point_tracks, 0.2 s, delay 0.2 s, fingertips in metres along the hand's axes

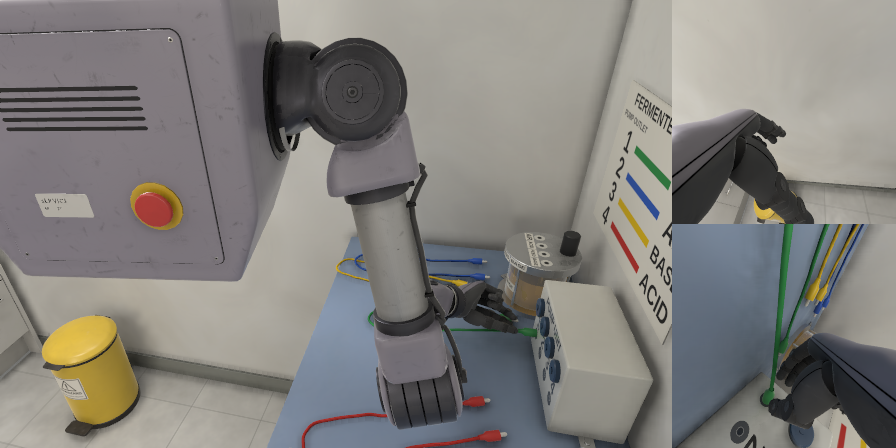R 359 207 916, 91 39 -14, 24 -21 95, 27, tips 15 26 124, 22 68 125, 5 68 125, -11 40 65, -27 38 59. L -376 -137 1110, 7 83 56, 30 52 -80, 96, tips 15 12 123, 26 -105 124, 5 -106 125, -16 -106 122, -40 -102 103. Base. Camera 713, -4 -86 -50
0: (453.4, 298.8, 0.933)
1: (509.7, 327.8, 0.894)
2: (506.6, 318.2, 0.938)
3 thumb: (0.015, 0.026, 0.124)
4 index: (0.022, 0.068, 0.125)
5 middle: (0.005, 0.068, 0.125)
6 ring: (-0.011, 0.040, 0.065)
7 little: (-0.027, 0.038, 0.059)
10: (171.9, 123.1, 1.043)
11: (185.8, 178.6, 1.063)
12: (184.7, 159.3, 1.156)
13 thumb: (0.015, 0.012, 0.123)
14 index: (0.026, -0.105, 0.124)
15 middle: (0.005, -0.106, 0.125)
16 ring: (-0.016, -0.106, 0.122)
17 little: (-0.040, -0.102, 0.103)
base: (0.000, 0.000, 0.000)

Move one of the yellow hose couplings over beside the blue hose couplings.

0: (441.5, 254.9, 0.964)
1: (487.3, 292.3, 0.936)
2: (487.9, 281.9, 0.976)
3 thumb: (0.015, 0.027, 0.124)
4 index: (0.023, 0.068, 0.125)
5 middle: (0.005, 0.067, 0.125)
6 ring: (-0.012, 0.040, 0.066)
10: (171.8, 122.9, 1.043)
11: (185.7, 178.4, 1.063)
12: (184.6, 159.1, 1.156)
